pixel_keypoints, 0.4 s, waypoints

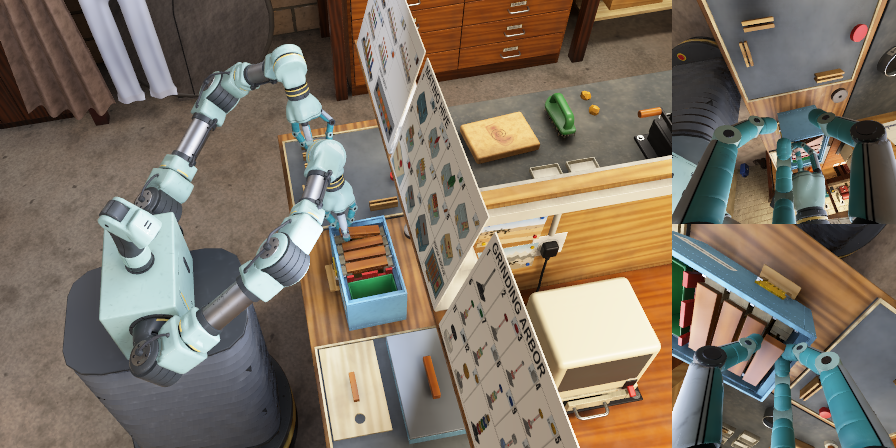R 20 5 1727, 18 68 71, -17 -69 70, 16, tips 0 -35 149, 7 1 145, -6 1 146. L -55 -204 1780, 26 80 55, 85 -46 26, 34, tips 0 40 146, 15 -9 146, -15 -9 147. Base. Camera 1527, -7 -60 -80

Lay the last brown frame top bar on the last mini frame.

R498451502507505505506496499t500511498i494492495m506492495 L466323500486378499471389501t500501500i500500500m500500500 B500500500
